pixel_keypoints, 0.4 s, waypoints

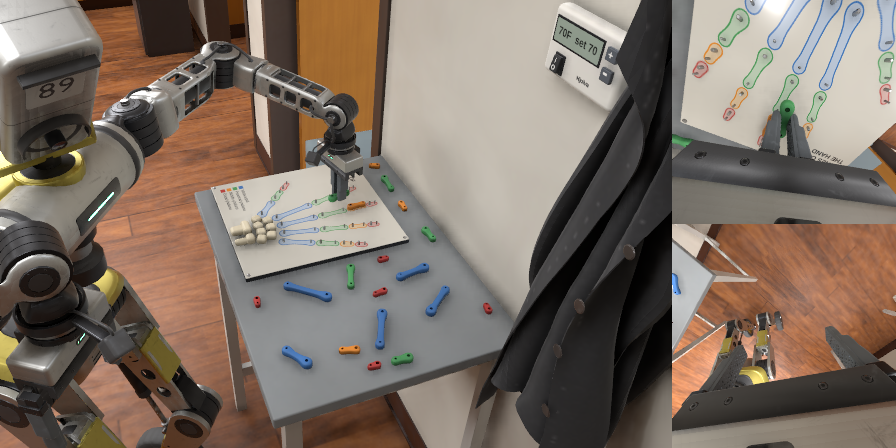R -290 197 728, -1 78 63, -24 61 -76, 110. L 7 -71 1438, -1 78 63, -57 -52 64, 10. Base. Camera 910, 1 -78 -63

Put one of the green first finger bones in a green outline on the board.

R222648500278689500217825500 L486379524483442521488448525 B499500500
